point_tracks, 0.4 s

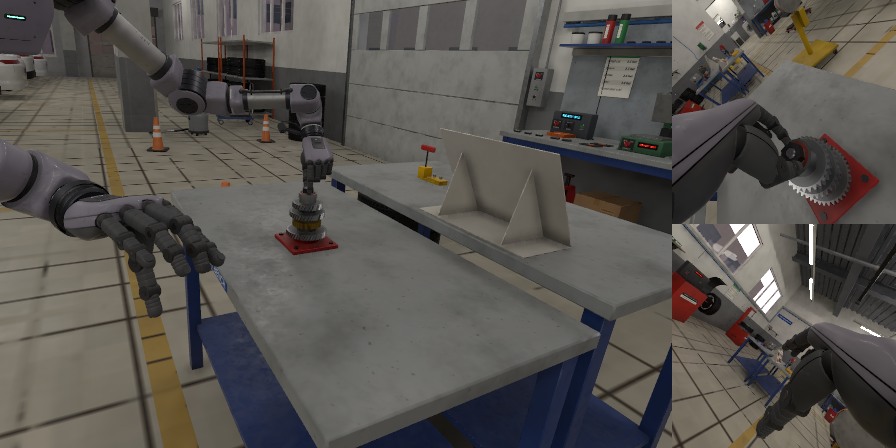R -166 63 454, 54 83 -12, 67 -51 -54, 96, tips 15 -12 123, 26 105 124, 5 106 125, -16 106 122, -40 102 103. L -70 -102 1192, -6 94 35, -30 -35 89, 15, tips 21 -24 125, 22 -64 125, 5 -45 63, -12 -43 56, -28 -41 51. Base. Camera 484, 7 -94 -34
0: (123.0, 189.2, 0.469)
1: (152.9, 305.7, 0.485)
2: (205.3, 257.3, 0.423)
3: (0.015, -0.012, 0.123)
4: (0.026, 0.105, 0.124)
5: (0.005, 0.106, 0.125)
6: (-0.016, 0.106, 0.122)
7: (-0.040, 0.102, 0.103)
10: (311.3, 142.9, 1.151)
11: (308.0, 184.6, 1.208)
12: (311.2, 188.0, 1.177)
13: (0.021, -0.024, 0.125)
14: (0.022, -0.064, 0.125)
15: (0.005, -0.045, 0.063)
16: (-0.012, -0.043, 0.056)
17: (-0.028, -0.041, 0.051)
base: (0.000, 0.000, 0.000)

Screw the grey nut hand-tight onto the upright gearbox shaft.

0: (122.8, 189.2, 0.469)
1: (152.7, 305.8, 0.485)
2: (205.1, 257.3, 0.423)
10: (311.0, 142.1, 1.150)
11: (307.7, 183.8, 1.208)
12: (310.8, 187.4, 1.175)
13: (0.021, -0.023, 0.125)
14: (0.022, -0.065, 0.125)
17: (-0.028, -0.041, 0.050)
